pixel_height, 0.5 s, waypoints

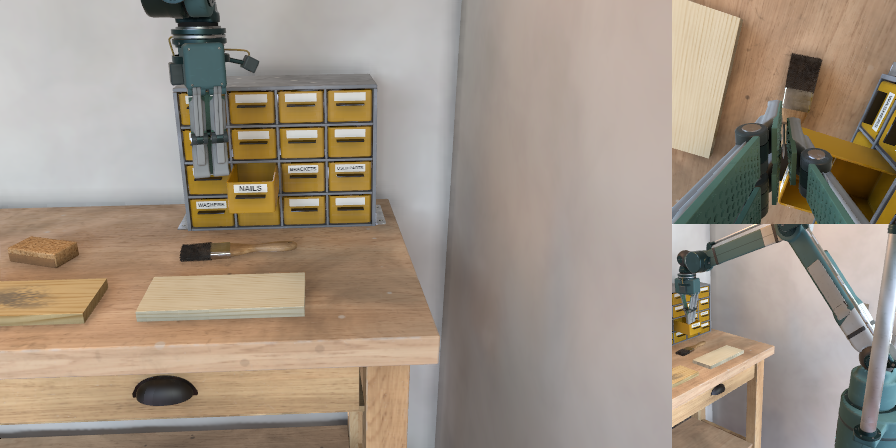R -229 293 1042, 0 100 -4, -32 4 95, 5. Camera 480, 0 37 93, 100 1 0

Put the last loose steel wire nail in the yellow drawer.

R249159174501531499496
